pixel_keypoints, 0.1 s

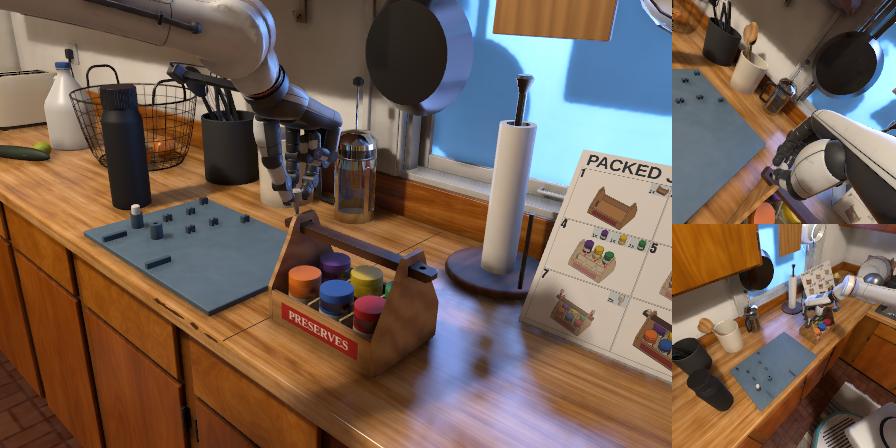R -70 -55 898, 3 89 45, 45 -41 79, 5, tips 22 54 176, 33 76 176, 8 84 178, -14 61 80, -31 59 72. Base. Camera 495, 2 -92 -38

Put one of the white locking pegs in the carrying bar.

R450348503453459505459453501t498514496i500499500m500486493r500500500l501500501 B500500500
